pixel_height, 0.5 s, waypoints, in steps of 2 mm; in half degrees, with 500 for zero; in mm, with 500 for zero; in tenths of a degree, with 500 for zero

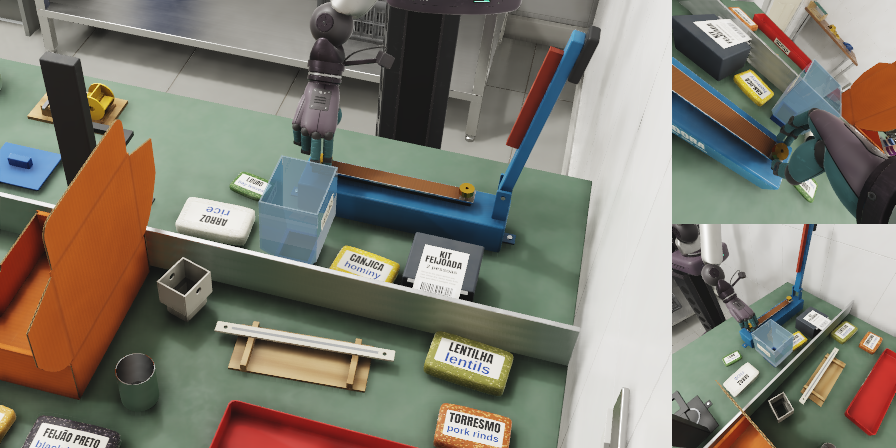R 21 1132 1289, 1 100 -1, -19 -1 -98, 29, tips 15 24 124, 24 69 125, 6 69 125, -10 40 64, -22 39 58. Base. Camera 2055, 3 71 70, 100 -4 0

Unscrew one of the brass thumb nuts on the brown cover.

R324157461500598502499t500501500i500500500m500500500r500500501l501500501 B500500500
